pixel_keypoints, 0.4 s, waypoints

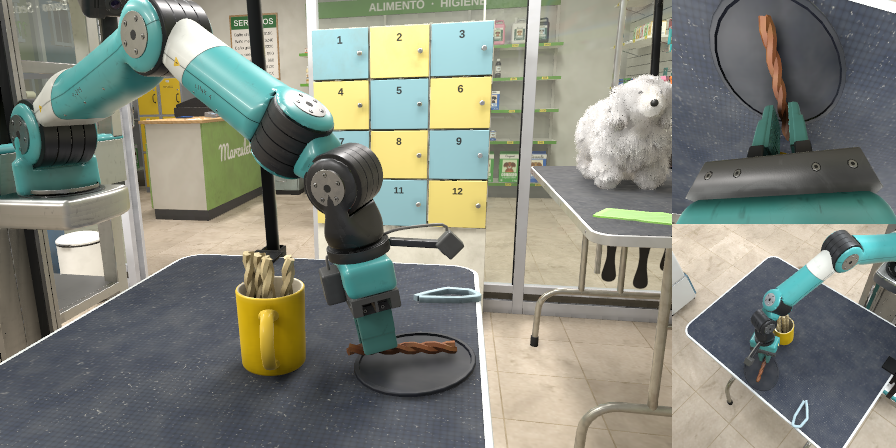R 47 130 619, 20 94 26, 16 23 -96, 14. Camera 308, -2 -97 -23

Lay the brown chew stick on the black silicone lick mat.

R526536506536673501542690508
